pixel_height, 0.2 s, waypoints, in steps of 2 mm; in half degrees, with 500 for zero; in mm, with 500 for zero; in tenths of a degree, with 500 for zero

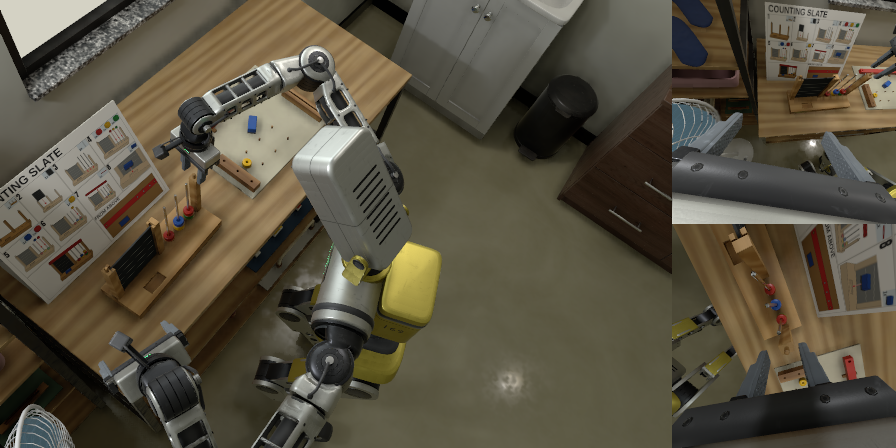R -117 1204 715, -6 100 -5, -76 -1 65, 40. L -160 1046 253, -41 77 50, 77 0 64, 110. Base. Camera 2232, 17 88 44, 98 -18 0

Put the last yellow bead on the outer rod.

R206165502494503505500 L136346593 B500500500
